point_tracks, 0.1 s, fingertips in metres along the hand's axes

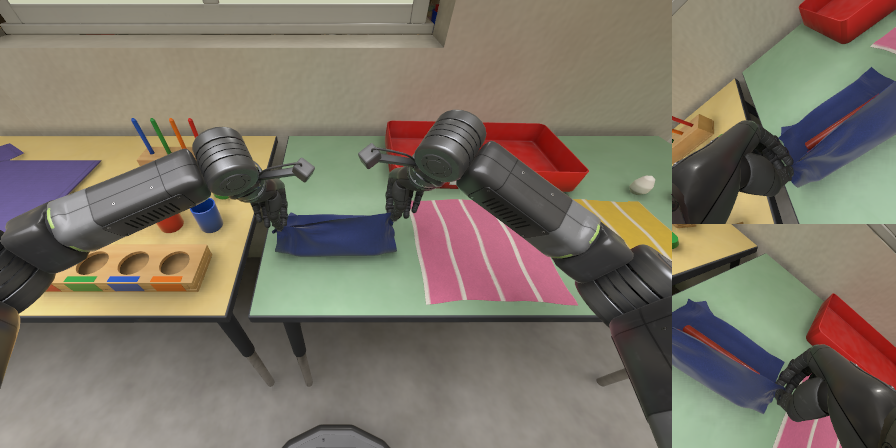R 120 -17 565, -6 77 63, -4 -63 77, 0, tips 15 45 122, 21 56 125, 4 55 124, -13 52 122, -27 54 109. L -118 1 574, 7 78 63, -3 63 -78, 0, tips 15 -44 123, 21 -57 125, 4 -55 125, -13 -51 122, -27 -54 109. Base. Head 0 40. Camera 512, 0 -68 -74
0: (405.8, 161.2, 0.489)
1: (394.0, 217.5, 0.557)
2: (392.1, 211.6, 0.573)
3 thumb: (0.015, 0.045, 0.122)
4 index: (0.021, 0.056, 0.125)
5 middle: (0.004, 0.055, 0.124)
6 ring: (-0.013, 0.052, 0.122)
7 little: (-0.027, 0.054, 0.109)
10: (265.9, 172.7, 0.499)
11: (277.8, 226.7, 0.567)
12: (279.6, 220.6, 0.582)
13 thumb: (0.015, -0.044, 0.123)
14 index: (0.021, -0.057, 0.125)
15 middle: (0.004, -0.055, 0.125)
16 ring: (-0.013, -0.051, 0.122)
17 little: (-0.027, -0.054, 0.109)
base: (0.000, 0.000, 0.000)
head: (0.001, 0.698)

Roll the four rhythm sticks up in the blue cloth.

0: (405.7, 156.6, 0.490)
1: (394.0, 213.6, 0.557)
2: (392.0, 207.9, 0.573)
3 thumb: (0.016, 0.050, 0.120)
4 index: (0.020, 0.051, 0.123)
5 middle: (0.004, 0.054, 0.124)
6 ring: (-0.013, 0.053, 0.122)
10: (266.2, 169.0, 0.502)
11: (277.9, 223.5, 0.568)
12: (279.8, 217.7, 0.584)
13 thumb: (0.016, -0.051, 0.120)
14 index: (0.020, -0.050, 0.123)
15 middle: (0.004, -0.054, 0.124)
16 ring: (-0.013, -0.052, 0.122)
